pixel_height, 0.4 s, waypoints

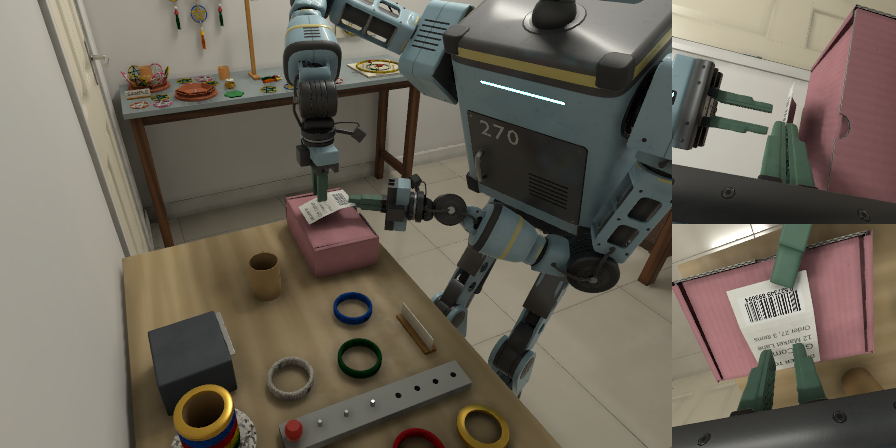R -35 485 839, 0 100 1, 35 1 -94, 19. L 40 512 849, -99 -1 15, -1 100 0, 0. Base. Camera 626, 0 56 83, 100 0 0

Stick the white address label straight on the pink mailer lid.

R312209099500500500500 L353206100500500500499 B500500500
